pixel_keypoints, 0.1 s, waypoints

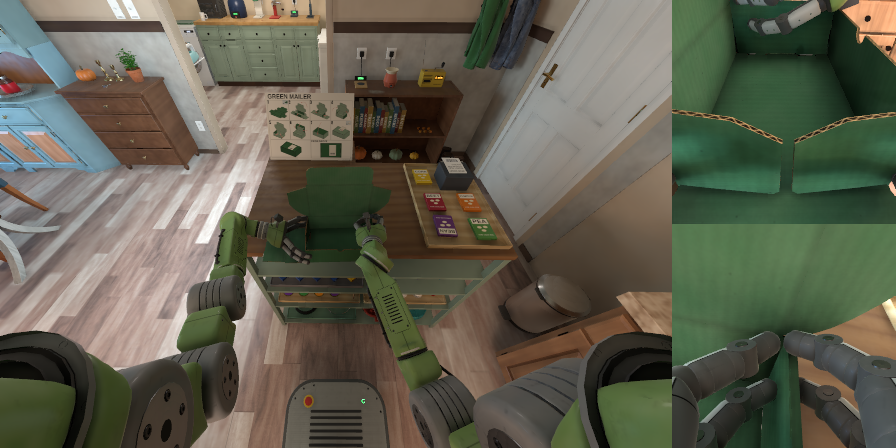R 119 -9 795, 9 -44 89, 96 -21 -20, 2, tips 18 -10 144, 18 8 145, -18 11 146, -18 -12 146. L -90 54 795, 95 20 24, 0 77 -64, 126, tips 18 81 140, 18 -79 141, -18 -79 142, -18 81 141. Base. Head 0 50. Camera 1578, 0 -64 -77

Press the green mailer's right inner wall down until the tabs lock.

R534520500530495499533494502t500528482i500463472m500459469r500541471 L440512501472548500475498500t500482506i500531508m500566504r500433505 B500500500 E500500
